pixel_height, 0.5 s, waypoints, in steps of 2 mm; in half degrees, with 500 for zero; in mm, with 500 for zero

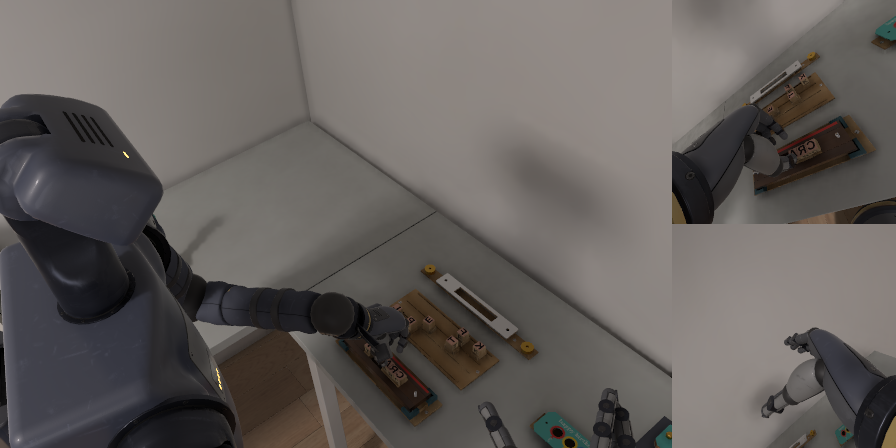R 146 573 332, 9 -3 100, 98 -20 -9, 96, tips 15 -12 123, 21 106 124, 4 106 125, -13 107 122, -28 104 102. L -8 991 710, 1 100 -1, -77 0 -64, 15, tips 15 -26 125, 15 -68 126, 6 -43 74, -10 -40 66, -21 -40 59. Camera 1878, -8 67 74, 99 12 0

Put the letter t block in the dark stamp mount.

R548408653 L421341445500422501499t500500500i500500500m500500500r500501500l500500500
